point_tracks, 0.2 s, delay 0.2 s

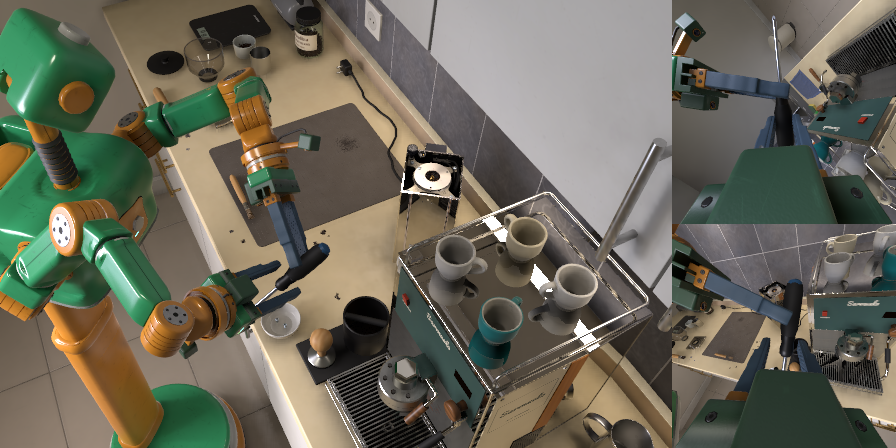R -80 85 1007, 55 -19 81, 60 77 -23, 40. L -54 51 995, 33 94 -10, 40 -4 92, 24. Camera 1262, 0 -63 -78
0: (226.6, 302.7, 0.909)
1: (269.6, 264.1, 1.014)
2: (292.9, 295.7, 1.000)
10: (272.7, 181.8, 1.007)
11: (304.9, 256.4, 1.015)
12: (291.7, 258.9, 0.975)

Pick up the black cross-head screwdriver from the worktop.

0: (226.4, 302.9, 0.910)
1: (277.3, 274.6, 1.010)
2: (285.1, 285.1, 1.005)
10: (272.5, 181.7, 1.007)
11: (301.3, 257.0, 1.004)
12: (295.2, 258.1, 0.986)
